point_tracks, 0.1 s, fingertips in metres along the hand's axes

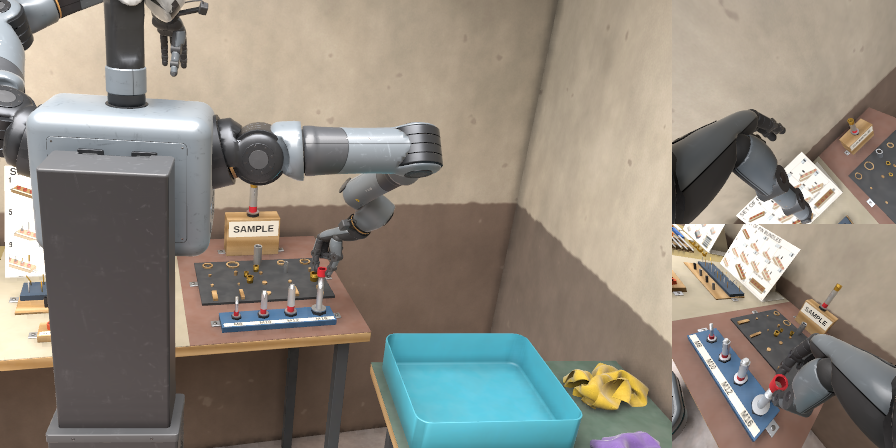R -30 113 1680, -24 94 24, -63 -34 70, 8, tips 16 30 124, 25 64 125, 6 44 68, -13 41 60. L -392 -386 1640, -9 92 38, 11 39 -92, 96, tips 17 13 122, 29 -106 123, 6 -107 125, -18 -107 121. Camera 875, 9 -92 -38
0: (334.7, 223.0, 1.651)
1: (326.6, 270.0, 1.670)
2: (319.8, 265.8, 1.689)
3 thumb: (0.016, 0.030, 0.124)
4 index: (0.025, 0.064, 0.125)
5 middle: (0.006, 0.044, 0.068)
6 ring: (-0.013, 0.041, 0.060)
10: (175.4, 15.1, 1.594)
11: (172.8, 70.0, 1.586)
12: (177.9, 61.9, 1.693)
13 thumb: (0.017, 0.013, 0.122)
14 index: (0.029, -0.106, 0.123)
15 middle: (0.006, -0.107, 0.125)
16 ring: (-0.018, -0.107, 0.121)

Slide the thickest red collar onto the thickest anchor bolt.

0: (334.5, 225.3, 1.654)
1: (325.5, 271.6, 1.675)
2: (320.6, 268.5, 1.689)
3 thumb: (0.017, 0.036, 0.122)
4 index: (0.024, 0.058, 0.123)
6 ring: (-0.013, 0.041, 0.059)
10: (175.4, 15.2, 1.594)
11: (172.8, 70.1, 1.587)
12: (178.0, 62.0, 1.693)
